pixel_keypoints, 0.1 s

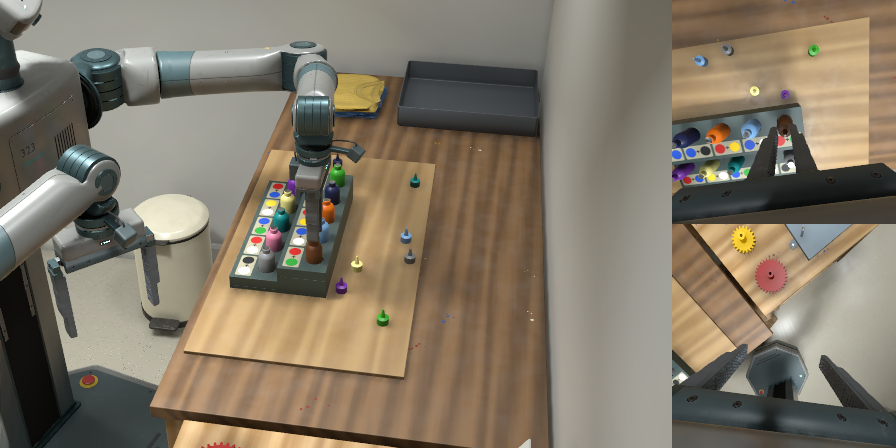R -356 140 1473, 0 82 57, -83 32 -46, 128. L -43 13 1834, -1 82 58, -16 57 -81, 22. Base. Camera 1211, 0 -82 -57

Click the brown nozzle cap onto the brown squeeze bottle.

R267540500 L481415495480501494482483495 B500500500
